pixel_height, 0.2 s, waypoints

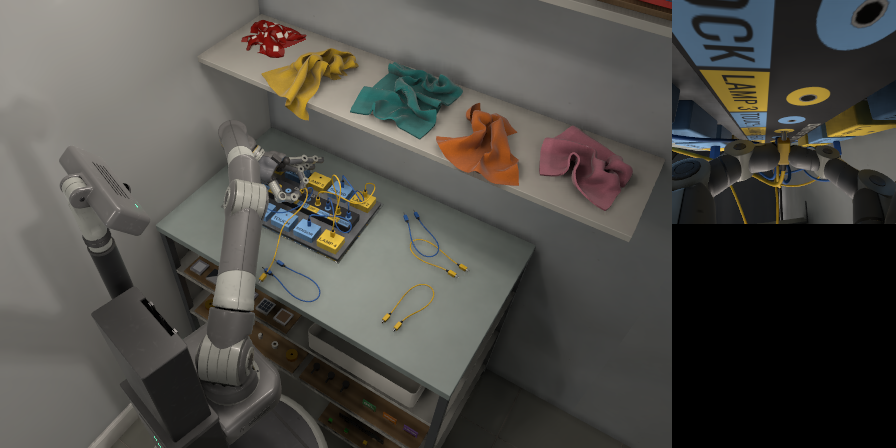R -103 1324 1330, 76 59 -29, 42 -10 90, 7, tips 0 -16 157, 30 127 154, 0 14 159, -30 126 155. Base. Camera 1381, 0 74 67, 100 0 0

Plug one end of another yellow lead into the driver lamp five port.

R300191057499500501493t500505497i500500500m500492496r500500500 B500500500
